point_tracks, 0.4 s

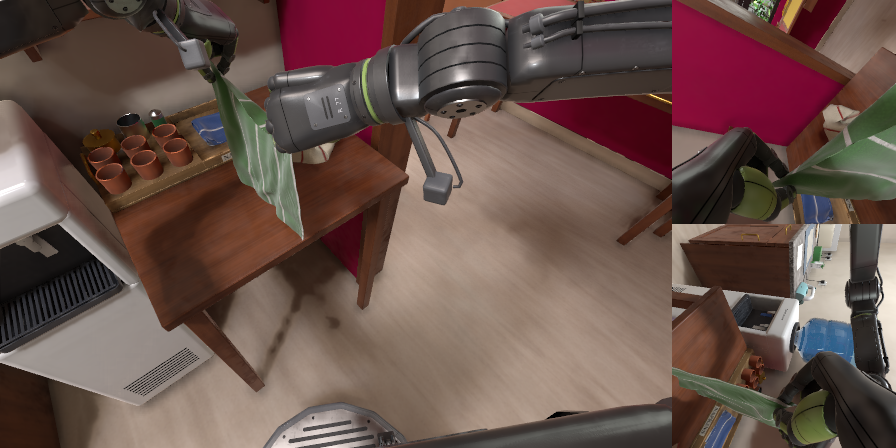R -60 -120 407, -36 -23 91, -90 35 -27, 0, tips 13 41 123, 17 52 124, 7 45 63, -11 43 56, -22 42 51. L -198 -247 518, -28 27 92, -66 65 -39, 0, tips 14 -39 124, 17 -52 124, 6 -45 63, -10 -43 56, -22 -41 51. Base. Head -8 52. Camera 536, 0 -61 -79
0: (317.3, 124.6, 0.299)
1: (295.8, 127.9, 0.410)
2: (281.3, 132.0, 0.405)
3: (0.013, 0.041, 0.123)
4: (0.017, 0.052, 0.124)
5: (0.007, 0.045, 0.063)
6: (-0.011, 0.043, 0.056)
7: (-0.022, 0.042, 0.051)
10: (207.6, 6.9, 0.407)
11: (209.5, 75.5, 0.514)
12: (219.3, 69.9, 0.522)
13: (0.014, -0.039, 0.124)
14: (0.017, -0.052, 0.124)
15: (0.006, -0.045, 0.063)
16: (-0.010, -0.043, 0.056)
17: (-0.022, -0.041, 0.051)
base: (0.000, 0.000, 0.000)
head: (-0.140, 0.908)

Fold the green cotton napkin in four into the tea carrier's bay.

0: (316.4, 129.2, 0.301)
1: (295.4, 130.7, 0.413)
2: (280.9, 134.8, 0.407)
3: (0.017, 0.049, 0.120)
4: (0.019, 0.041, 0.120)
7: (-0.021, 0.041, 0.052)
10: (208.5, 7.3, 0.408)
11: (208.9, 75.2, 0.515)
12: (218.8, 69.8, 0.523)
13: (0.016, -0.050, 0.120)
14: (0.019, -0.042, 0.120)
17: (-0.021, -0.041, 0.052)
head: (-0.142, 0.907)
